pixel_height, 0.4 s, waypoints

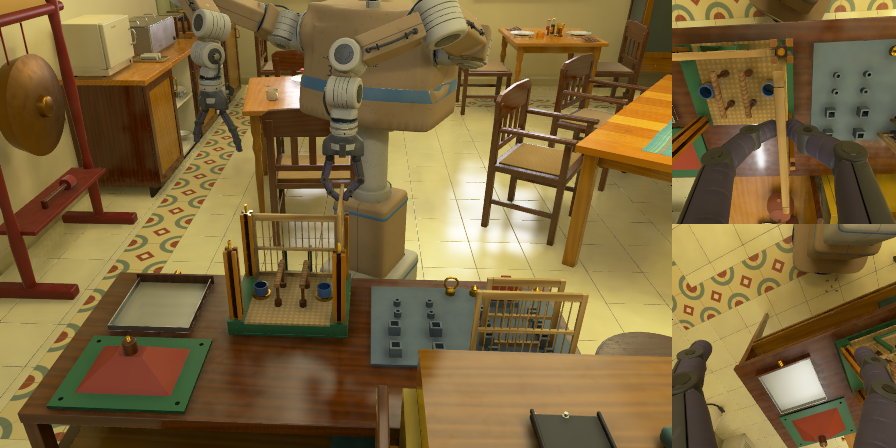R -329 526 1479, 0 100 1, 87 0 -49, 126, tips 0 -74 146, 0 74 147. L 9 550 1184, -2 100 -3, 100 2 -6, 2, tips 0 7 145, 0 -11 146. Base. Camera 854, 0 47 88, 100 1 0

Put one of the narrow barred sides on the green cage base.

R216141328i500500500 L341220236500500500498t500481490i500530482 B500500500
